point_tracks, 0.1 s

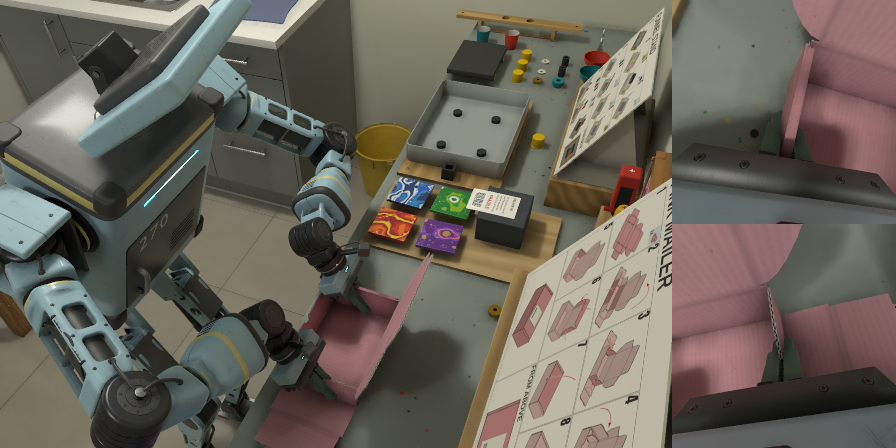R -10 327 1184, 62 70 35, -40 66 -64, 2. L 65 177 1336, 57 72 41, -37 66 -65, 10. Base. Camera 1085, -7 -71 -70
0: (290.3, 351.2, 1.143)
1: (332.0, 385.1, 1.191)
2: (327.5, 394.6, 1.177)
10: (333.8, 265.5, 1.287)
11: (362.1, 308.0, 1.326)
12: (366.8, 297.8, 1.346)
base: (0.000, 0.000, 0.000)

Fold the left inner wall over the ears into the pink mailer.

0: (291.3, 352.3, 1.143)
1: (334.4, 383.1, 1.196)
2: (327.0, 398.7, 1.173)
10: (332.8, 270.7, 1.292)
11: (363.6, 310.2, 1.333)
12: (366.6, 303.2, 1.347)
